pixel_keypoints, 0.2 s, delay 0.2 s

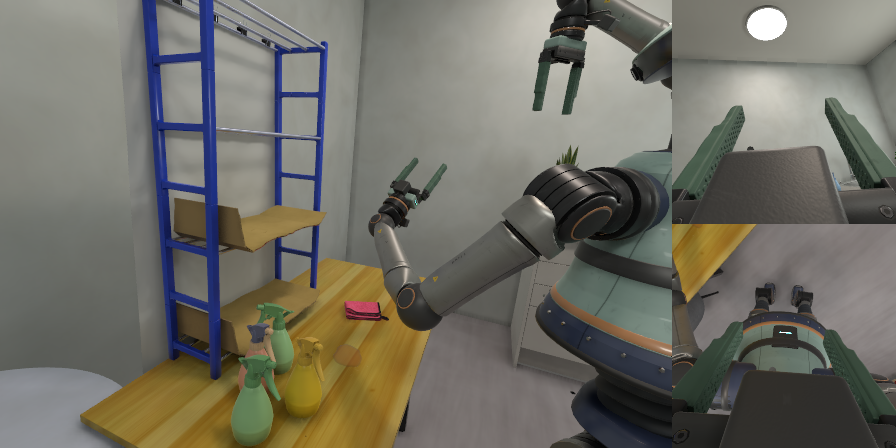R 488 -262 773, -7 97 22, 94 -1 34, 80. L 256 -162 954, 61 -74 29, 68 30 -66, 80. Camera 1313, 6 -97 -22

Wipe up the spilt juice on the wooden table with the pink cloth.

R726238500 L562470542580416579555438577
